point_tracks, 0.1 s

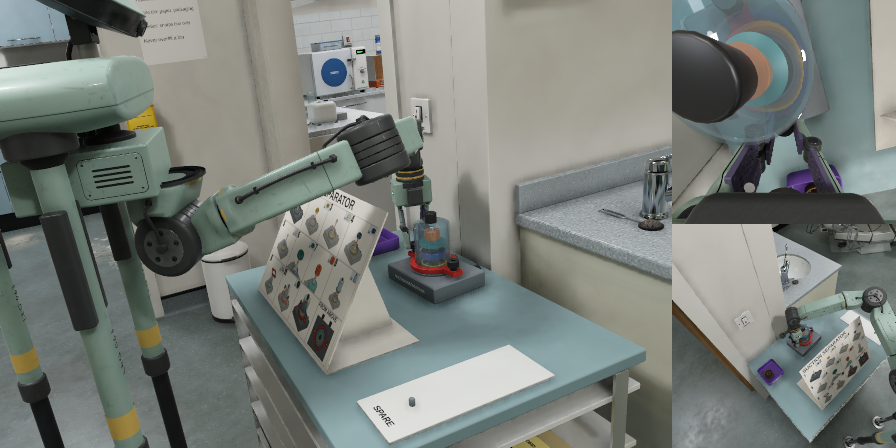R 185 37 1281, 12 94 31, -99 14 -5, 23. Base. Camera 547, -12 -94 -32
0: (410.1, 189.6, 1.243)
1: (423.1, 237.5, 1.282)
2: (404.9, 240.2, 1.280)
base: (0.000, 0.000, 0.000)

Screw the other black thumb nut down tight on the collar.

0: (410.1, 189.6, 1.243)
1: (423.8, 236.1, 1.290)
2: (404.2, 241.7, 1.271)
